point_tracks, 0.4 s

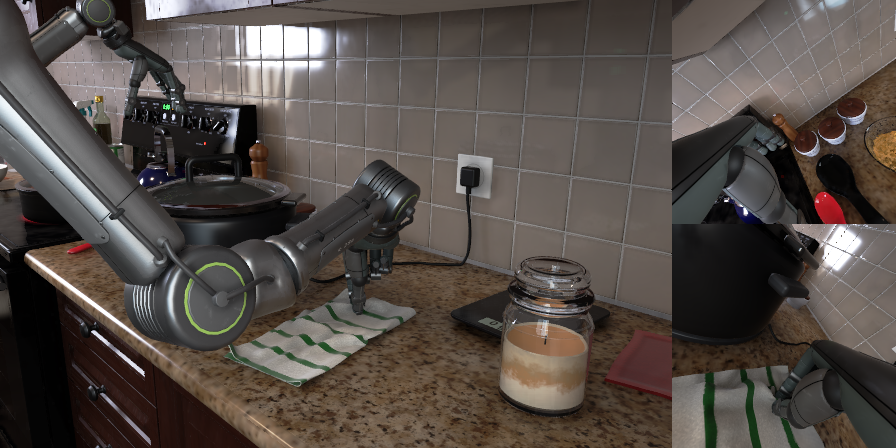R 35 130 990, -1 95 31, -13 -31 94, 0, tips 18 44 149, 20 61 149, 7 52 81, -11 48 72, -25 47 65. L -431 -277 1404, 0 97 26, -74 17 -66, 114, tips 18 13 147, 25 -124 148, 5 -124 149, -15 -125 145, -33 -123 122. Camera 403, 0 -97 -26
0: (357.1, 232.8, 0.953)
1: (356.9, 302.7, 0.981)
2: (354.9, 297.5, 1.000)
3: (0.018, 0.044, 0.149)
4: (0.020, 0.061, 0.149)
5: (0.007, 0.052, 0.081)
6: (-0.011, 0.048, 0.072)
7: (-0.025, 0.047, 0.065)
10: (150.7, 54.8, 1.373)
11: (127.5, 108.3, 1.360)
12: (180.1, 105.8, 1.448)
13: (0.018, 0.013, 0.147)
14: (0.025, -0.124, 0.148)
15: (0.005, -0.124, 0.149)
16: (-0.015, -0.125, 0.145)
17: (-0.033, -0.123, 0.122)

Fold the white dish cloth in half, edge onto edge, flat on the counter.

0: (360.1, 209.1, 0.920)
1: (358.7, 280.0, 0.957)
2: (356.7, 274.4, 0.975)
3: (0.019, 0.058, 0.144)
4: (0.021, 0.049, 0.145)
5: (0.007, 0.052, 0.076)
6: (-0.012, 0.049, 0.068)
7: (-0.025, 0.048, 0.062)
10: (150.8, 54.8, 1.373)
11: (127.6, 108.3, 1.360)
12: (180.2, 105.8, 1.448)
